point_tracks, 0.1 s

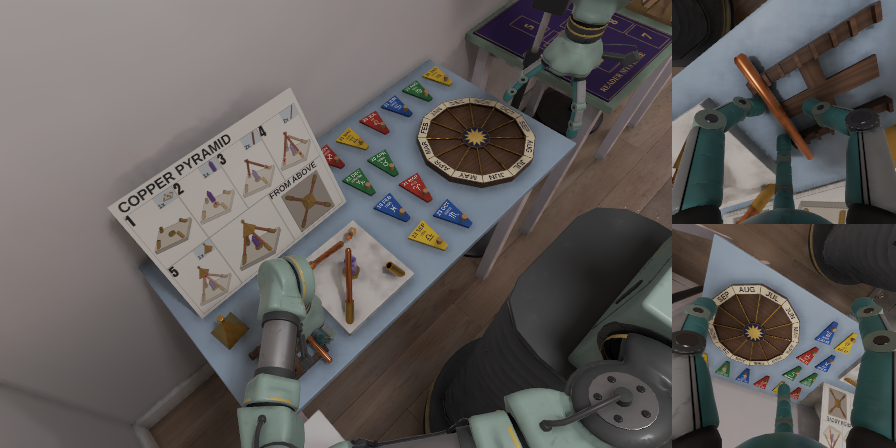R 422 -239 865, 7 53 84, -74 59 -31, 142, tips 0 -82 147, 71 41 147, -71 41 147. L -60 218 880, 7 54 84, -74 59 -32, 46, tips 0 31 147, 27 -15 147, -27 -16 147. Base. Camera 876, -7 -53 -84
0: (574.8, 47.7, 0.764)
1: (574.7, 80.6, 0.890)
2: (525.9, 122.5, 0.839)
3: (0.000, -0.082, 0.147)
4: (0.071, 0.041, 0.147)
5: (-0.071, 0.041, 0.147)
10: (296.0, 310.4, 0.779)
11: (291.9, 344.0, 0.869)
12: (317.1, 321.7, 0.890)
13: (0.000, 0.031, 0.147)
14: (0.027, -0.015, 0.147)
15: (-0.027, -0.016, 0.147)
base: (0.000, 0.000, 0.000)

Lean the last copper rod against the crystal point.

0: (574.9, 47.7, 0.764)
1: (574.8, 80.6, 0.890)
2: (525.9, 122.5, 0.839)
10: (296.0, 310.5, 0.779)
11: (293.9, 342.3, 0.871)
12: (315.2, 323.4, 0.889)
13: (0.000, 0.022, 0.147)
14: (0.020, -0.011, 0.147)
15: (-0.021, -0.012, 0.147)
